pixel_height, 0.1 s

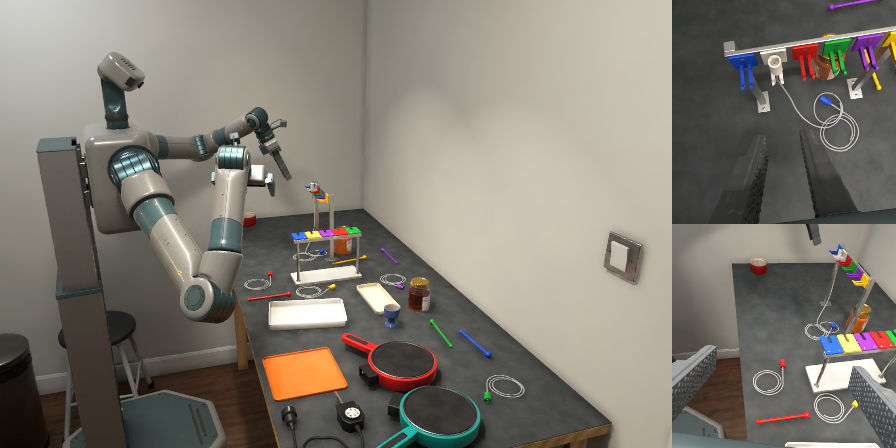R -253 417 1468, -2 54 84, 100 2 1, 128. L -197 521 2066, 42 90 12, 29 0 -96, 32. Base. Camera 836, 0 33 94, 100 0 0

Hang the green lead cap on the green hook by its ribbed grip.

R248190419500500500500 L283176311499500501500 B500500500
